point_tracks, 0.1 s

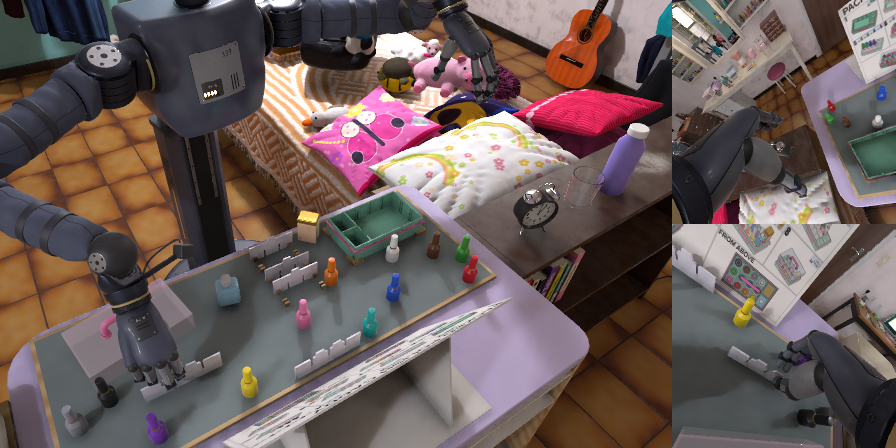R -279 247 848, -3 73 68, 53 59 -61, 11, tips 15 33 124, 24 60 125, 6 60 125, -10 40 66, -22 39 60. L 251 -282 1033, -3 73 68, -67 -52 53, 96, tips 15 12 123, 21 -106 124, 4 -106 125, -13 -107 122, -28 -104 102. Base. Camera 831, 3 -73 -68
0: (153.5, 327.8, 0.766)
1: (165.8, 362.7, 0.857)
2: (172.0, 376.9, 0.838)
3: (0.015, 0.033, 0.124)
4: (0.024, 0.060, 0.125)
5: (0.006, 0.060, 0.125)
6: (-0.010, 0.040, 0.066)
7: (-0.022, 0.039, 0.060)
10: (469.7, 26.8, 0.951)
11: (435.4, 74.9, 1.063)
12: (480.9, 96.0, 1.002)
13: (0.015, 0.012, 0.123)
14: (0.021, -0.106, 0.124)
15: (0.004, -0.106, 0.125)
16: (-0.013, -0.107, 0.122)
17: (-0.028, -0.104, 0.102)
base: (0.000, 0.000, 0.000)

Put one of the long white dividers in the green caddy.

0: (154.9, 332.0, 0.775)
1: (167.0, 366.2, 0.866)
2: (173.2, 380.4, 0.847)
3: (0.015, 0.034, 0.125)
7: (-0.021, 0.039, 0.060)
10: (469.6, 26.6, 0.951)
11: (435.4, 74.6, 1.064)
12: (480.8, 95.8, 1.003)
